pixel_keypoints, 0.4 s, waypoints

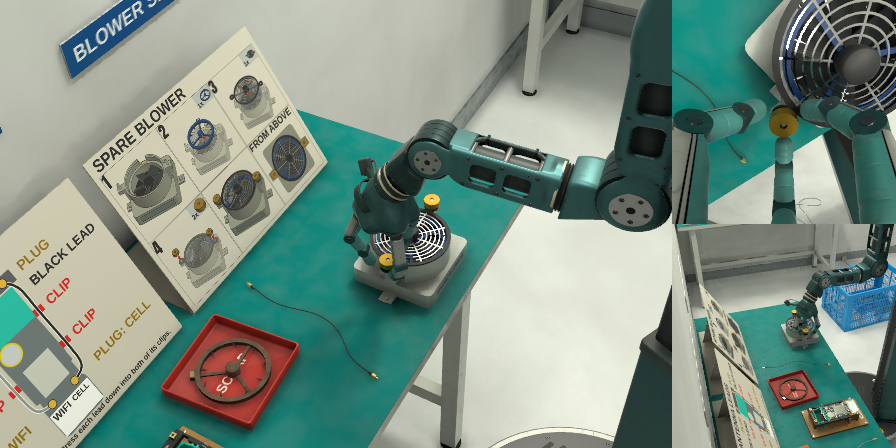R 81 55 1340, 7 71 70, 97 10 -20, 37, tips 0 -27 152, 22 13 152, -23 14 153. Camera 1076, -7 -71 -70

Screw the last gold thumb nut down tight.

R549468500532556494570545506t500500500i500500500m499500500
